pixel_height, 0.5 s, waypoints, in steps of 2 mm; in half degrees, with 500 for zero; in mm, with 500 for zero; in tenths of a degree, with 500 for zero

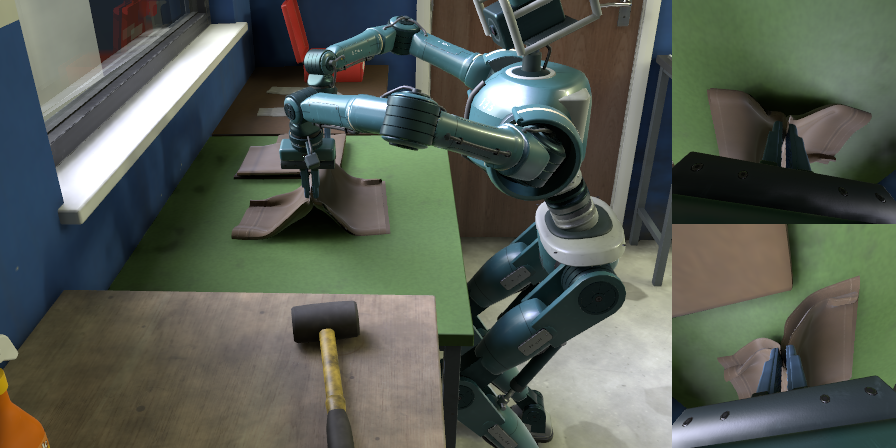R -57 650 1619, -1 98 -18, 100 1 -5, 9. L -77 646 1369, 2 98 19, -100 0 8, 7. Base. Camera 1565, -2 47 88, 100 4 0

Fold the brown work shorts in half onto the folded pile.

R322138471500500500495 L310179473500500500498 B500500500
